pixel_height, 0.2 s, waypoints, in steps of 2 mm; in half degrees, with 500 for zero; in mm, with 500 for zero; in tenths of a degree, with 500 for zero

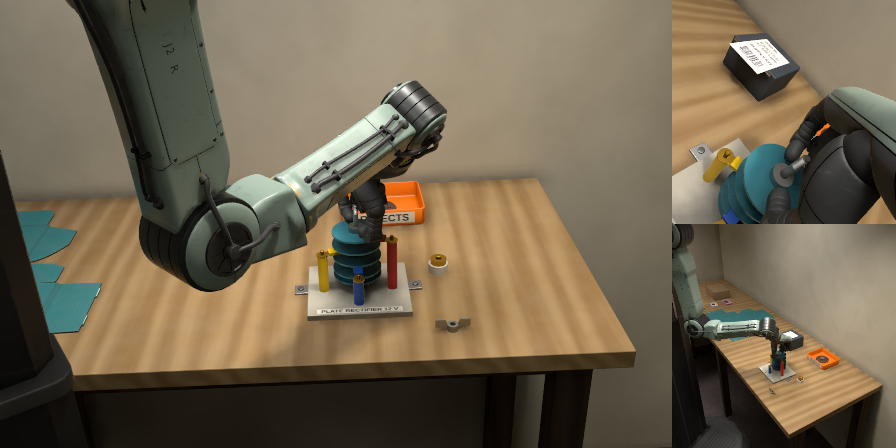R 9 573 1058, -3 100 2, -39 -4 92, 18, tips 22 29 129, 23 81 130, 8 52 83, -13 51 73. Base. Camera 1528, -2 47 88, 100 5 0

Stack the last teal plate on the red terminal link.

R357220486500500500499t500501500i500499500m500500506r500499505 B501500499
